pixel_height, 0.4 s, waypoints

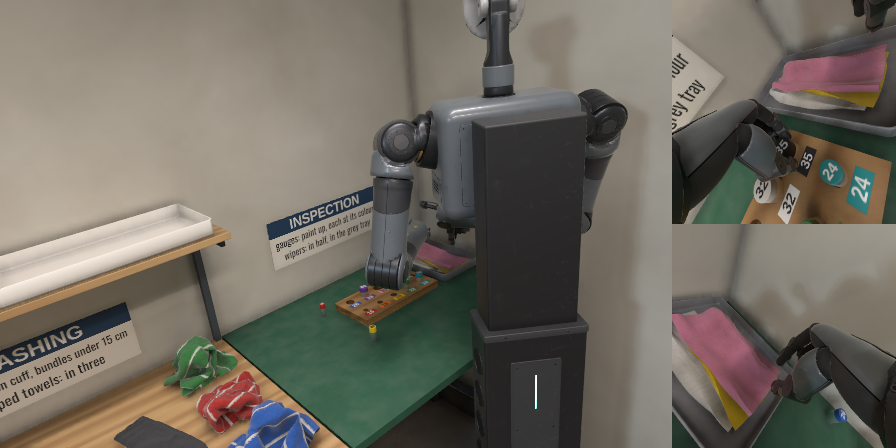R 323 658 1522, -6 99 10, 56 -5 83, 11, tips 17 27 124, 25 66 125, 6 43 74, -13 40 67. L 134 723 1470, 1 100 -1, 3 -1 -100, 27, tips 17 -25 124, 25 -67 125, 6 -68 124, -14 -43 56. Base. Camera 770, -4 34 94, 99 13 0

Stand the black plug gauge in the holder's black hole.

R454237113500500500501t500500500i500500500m500500500r500500500 L402267047500500500487t500500500r500500500 B500500500
